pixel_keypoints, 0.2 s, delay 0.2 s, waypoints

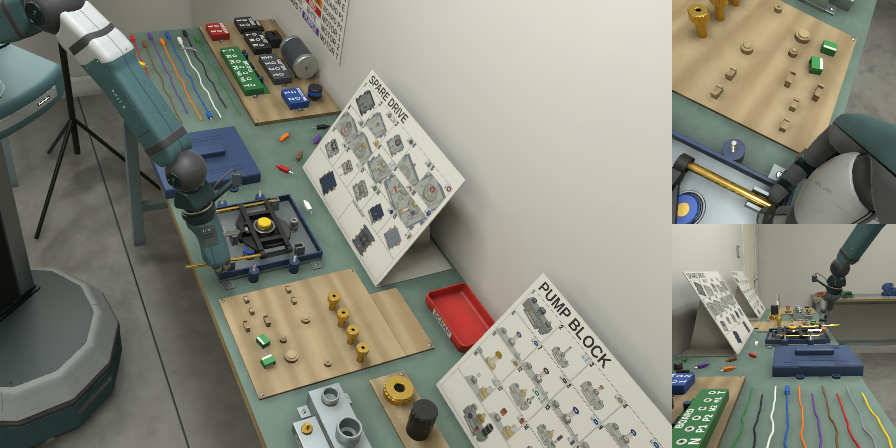R -228 74 1474, 2 34 94, 24 91 -34, 1, tips 15 35 124, 16 56 126, 6 45 62. Base. Camera 1109, 12 -73 -67

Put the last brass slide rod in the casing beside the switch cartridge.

R378524500387544501390562500t500498500i499507499m500498510 B500500500
